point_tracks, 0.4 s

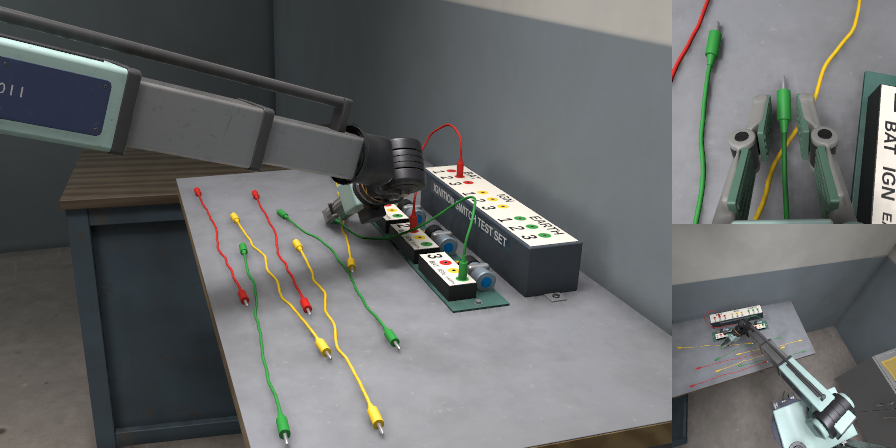R 3 -19 1339, -41 29 87, 86 -18 47, 19. Base. Camera 478, 0 -94 -35
0: (367.5, 189.3, 1.235)
1: (326.9, 213.8, 1.330)
2: (346.3, 209.9, 1.348)
base: (0.000, 0.000, 0.000)

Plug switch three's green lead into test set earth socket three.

0: (365.9, 192.4, 1.240)
1: (330.6, 215.9, 1.339)
2: (340.5, 213.9, 1.349)
